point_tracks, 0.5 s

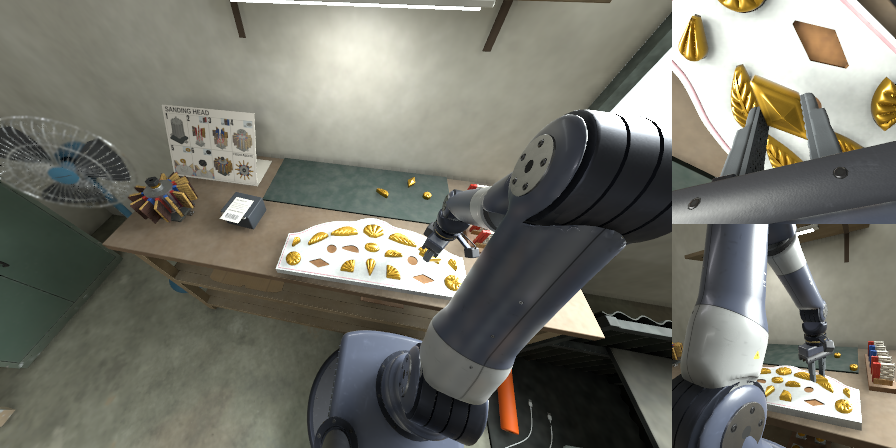R 296 94 702, 1 61 79, -72 55 -42, 30. Base. Camera 707, 0 -61 -79
0: (444.1, 231.0, 0.606)
1: (433.8, 248.3, 0.712)
2: (425.0, 258.1, 0.691)
base: (0.000, 0.000, 0.000)

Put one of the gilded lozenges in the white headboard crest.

0: (438.7, 254.5, 0.606)
1: (427.6, 267.9, 0.713)
2: (421.9, 279.6, 0.689)
